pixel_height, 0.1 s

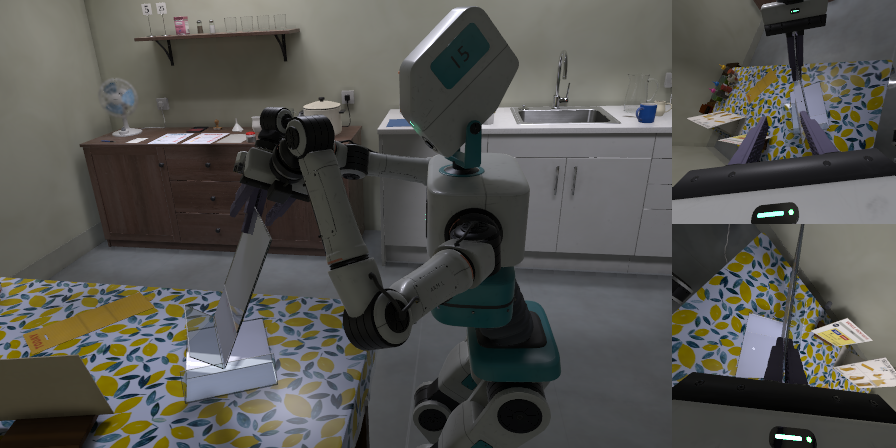R -226 458 1107, -29 86 -42, -86 -42 -28, 5. L -180 357 938, -50 68 53, 86 42 27, 60. Base. Camera 825, -2 38 92, 100 6 0

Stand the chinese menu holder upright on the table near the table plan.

R248227368499500500495 L252213468 B500500500
